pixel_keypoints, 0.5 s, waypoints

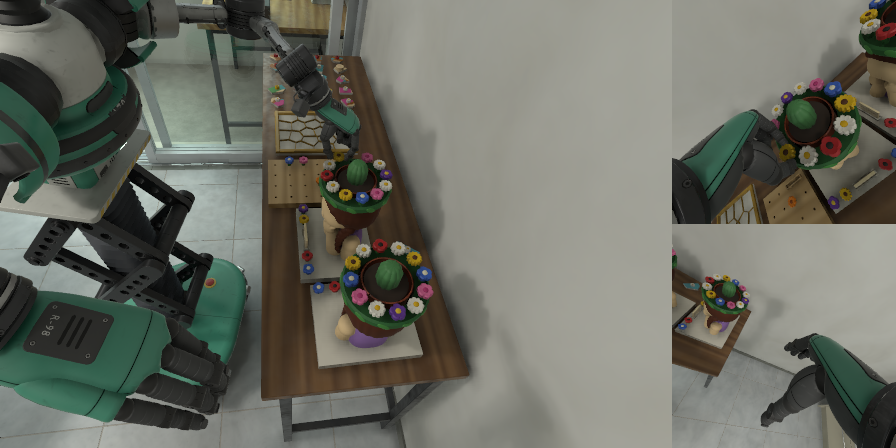R -171 137 333, -10 63 77, 99 11 4, 96, tips 15 -12 123, 21 106 124, 4 106 125, -13 107 122, -28 104 102. L 7 -161 829, -10 63 77, -99 -10 -5, 12, tips 16 -28 124, 16 -64 125, 6 -45 63, -10 -43 56, -22 -42 51. Base. Camera 814, 10 -63 -77

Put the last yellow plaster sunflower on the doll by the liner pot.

R267633500 L508331505497397504506398503t500497500i500504500m500501500r500500500l501501500 B500500500
